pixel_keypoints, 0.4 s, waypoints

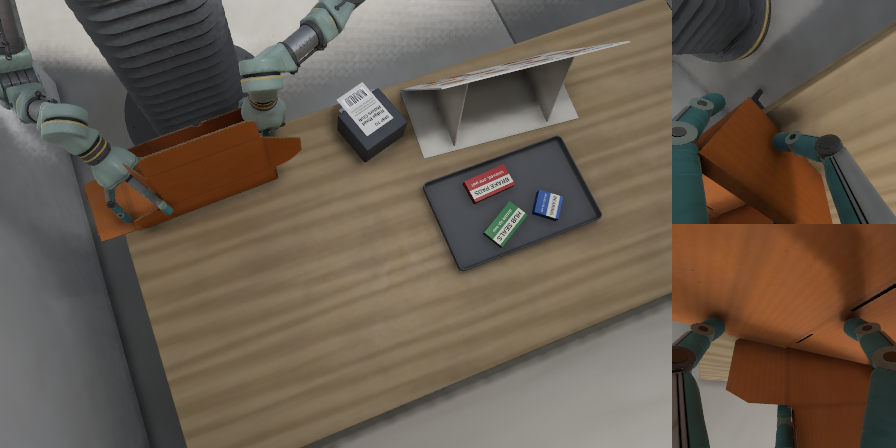R -406 -53 1163, 48 58 66, 84 -52 -16, 133, tips 0 -74 146, 65 38 146, -64 38 147. L -165 -213 1226, -10 30 95, 96 -23 17, 61, tips 0 -5 139, 65 -36 146, -30 -21 151. Base. Camera 1956, 2 -27 -96

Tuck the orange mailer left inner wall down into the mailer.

R280414517293494518348437518t500499500i518493495m499500500 L428329511448359511412372511t500489491i497500500m502508499 B500500500
